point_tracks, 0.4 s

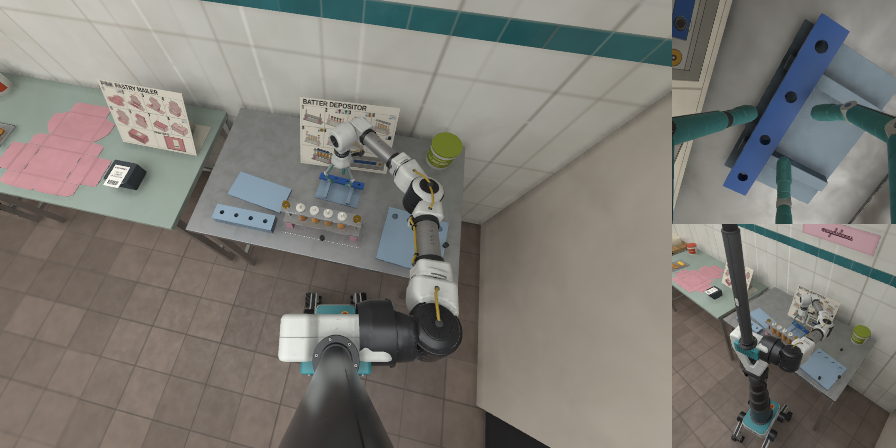R 23 -202 1196, 0 36 93, -28 89 -35, 59, tips 0 -36 200, 31 18 200, -31 18 200. Base. Head 0 69. Camera 1098, 0 -36 -93
0: (340.6, 163.4, 1.085)
1: (342.4, 171.4, 1.210)
2: (337.7, 185.9, 1.183)
3: (0.000, -0.036, 0.200)
4: (0.031, 0.018, 0.200)
5: (-0.031, 0.018, 0.200)
base: (0.000, 0.000, 0.000)
head: (0.000, 1.198)

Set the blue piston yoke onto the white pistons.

0: (340.7, 166.1, 1.104)
1: (342.5, 173.5, 1.229)
2: (337.7, 187.8, 1.202)
4: (0.031, 0.019, 0.200)
